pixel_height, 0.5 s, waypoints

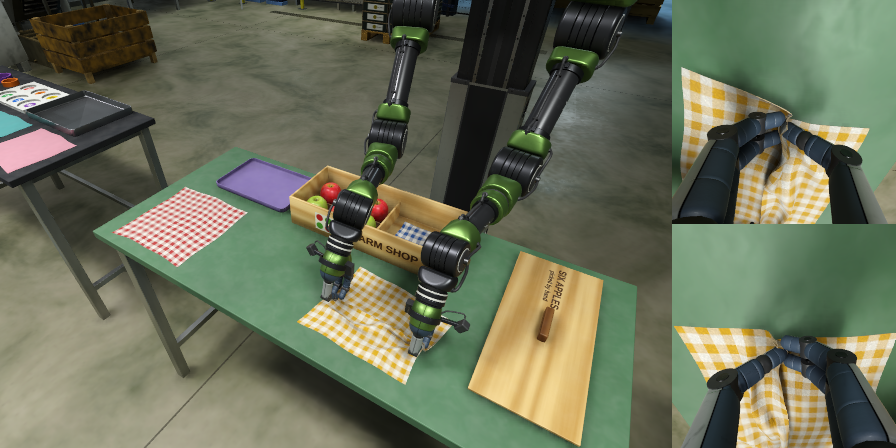R 0 757 637, 1 100 2, 55 -2 83, 0, tips 0 -6 141, 12 5 144, -12 6 144. L 182 758 497, 2 100 4, -48 4 -87, 0, tips 0 6 141, 12 -7 143, -12 -8 143. Base. Camera 772, 0 64 77, 100 0 0

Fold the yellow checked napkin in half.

R335292023500500500500t500514492i500489495m500488495 L418341021500500500500t500486493i500511496m500512495 B500500500
